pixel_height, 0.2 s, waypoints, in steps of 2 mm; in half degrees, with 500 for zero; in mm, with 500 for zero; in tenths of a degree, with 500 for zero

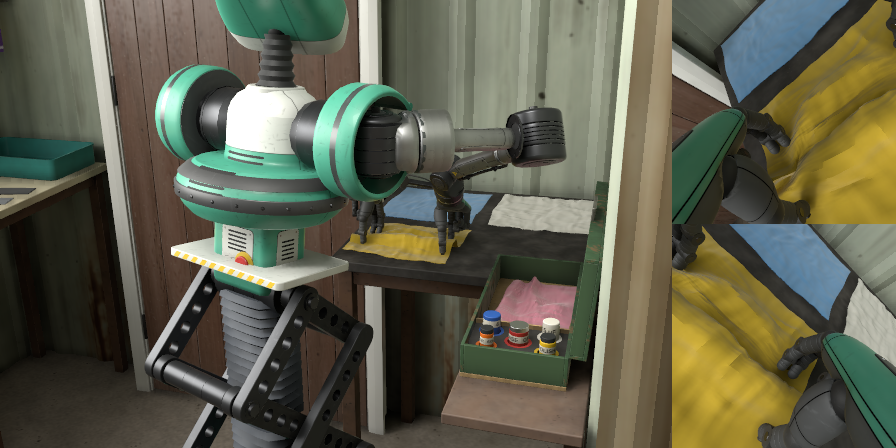R 230 690 1737, -1 100 -5, 25 5 97, 59, tips 15 10 124, 24 84 125, 6 83 125, -10 40 66, -21 39 60. L 60 690 1816, -2 100 -4, -44 -5 -90, 60, tips 15 -9 125, 23 -84 125, 6 -84 125, -9 -41 66, -21 -39 60. Base. Camera 1487, -1 34 94, 100 3 0

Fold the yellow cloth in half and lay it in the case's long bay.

R444243398500500500501t500500500i500500500m500502500r500500500l500500500 L368233398500500500499t499500500m500502500r500500500l500500499 B500500500
